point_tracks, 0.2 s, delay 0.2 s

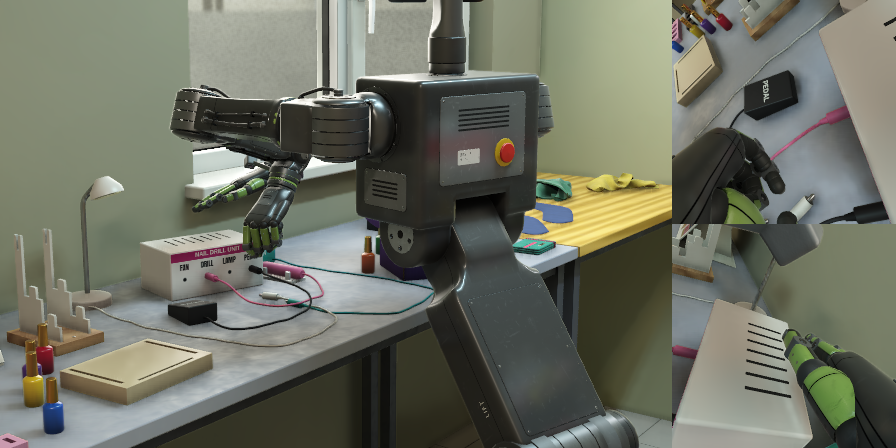R -197 0 2292, -13 99 -6, -94 -14 -30, 31, tips 55 104 75, 27 145 96, 4 153 102, -18 143 100, -40 120 88. L -140 65 2139, 10 95 29, 58 -30 76, 7, tips 17 -31 107, 18 -63 108, 7 -44 73, -10 -40 64, -21 -39 57. Base. Camera 573, 0 -98 -20
0: (250.4, 167.6, 2.298)
1: (254.5, 224.6, 2.299)
2: (231.6, 221.4, 2.284)
3: (0.055, 0.104, 0.075)
4: (0.027, 0.145, 0.096)
5: (0.004, 0.153, 0.102)
6: (-0.018, 0.143, 0.100)
7: (-0.040, 0.120, 0.088)
10: (257.4, 197.9, 2.104)
11: (269.2, 253.3, 2.149)
12: (260.5, 257.7, 2.129)
13: (0.017, -0.031, 0.107)
14: (0.018, -0.063, 0.108)
15: (0.007, -0.044, 0.073)
16: (-0.010, -0.040, 0.064)
17: (-0.021, -0.039, 0.057)
base: (0.000, 0.000, 0.000)

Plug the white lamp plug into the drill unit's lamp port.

0: (250.7, 167.6, 2.299)
1: (254.8, 224.6, 2.300)
2: (232.0, 221.4, 2.285)
4: (0.027, 0.145, 0.095)
6: (-0.018, 0.144, 0.098)
7: (-0.040, 0.123, 0.085)
10: (271.6, 209.0, 2.092)
11: (276.8, 267.2, 2.128)
12: (270.0, 270.3, 2.104)
14: (0.018, -0.063, 0.107)
15: (0.006, -0.044, 0.074)
16: (-0.010, -0.040, 0.066)
17: (-0.021, -0.038, 0.058)
